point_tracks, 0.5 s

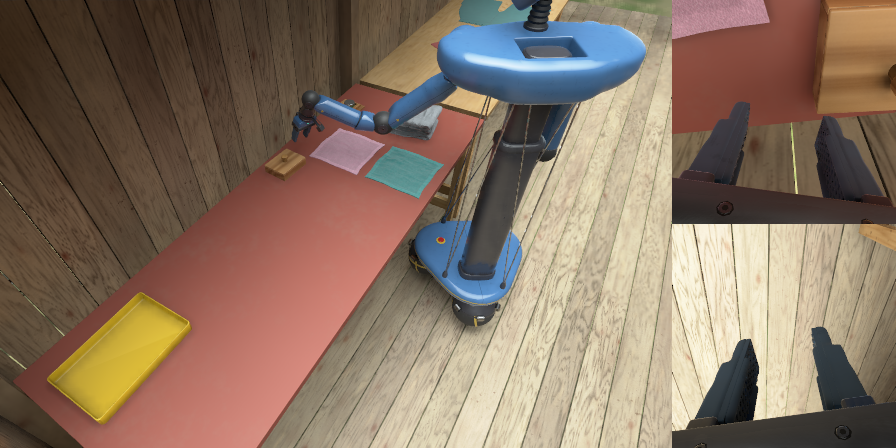R 1030 -449 2191, 9 57 82, -95 -20 25, 44. L -164 -399 1959, -27 51 82, -75 43 -51, 54. Base. Camera 2055, -3 -69 -73
0: (545.2, 116.3, 2.093)
1: (544.6, 135.5, 2.183)
2: (531.2, 133.6, 2.199)
10: (304.4, 116.4, 1.861)
11: (292.5, 137.7, 1.941)
12: (305.3, 132.5, 1.978)
base: (0.000, 0.000, 0.000)

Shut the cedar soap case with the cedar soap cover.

10: (293.3, 131.9, 1.812)
11: (281.7, 152.8, 1.893)
12: (292.5, 145.0, 1.931)
